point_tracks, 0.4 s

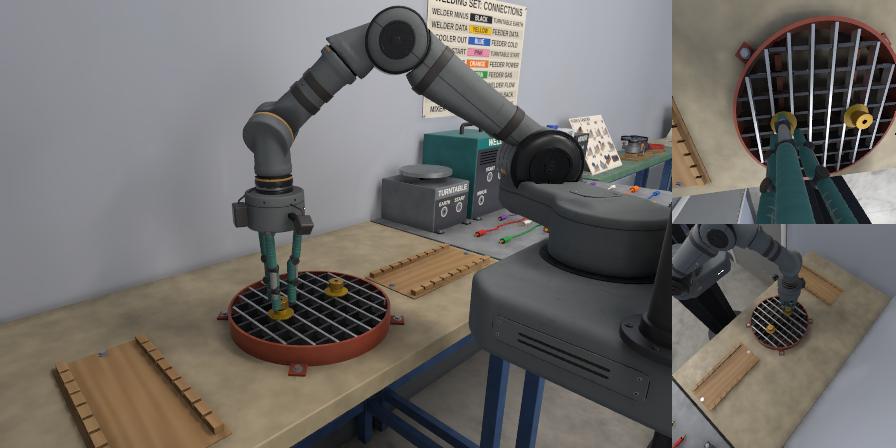R -102 132 819, 1 95 30, 18 -30 94, 28. Base. Camera 440, -1 -95 -30
0: (275.7, 233.3, 0.783)
1: (275.0, 301.9, 0.796)
2: (282.8, 290.1, 0.841)
base: (0.000, 0.000, 0.000)

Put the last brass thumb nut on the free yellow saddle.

0: (276.1, 233.3, 0.782)
1: (273.7, 297.1, 0.813)
2: (284.2, 294.3, 0.824)
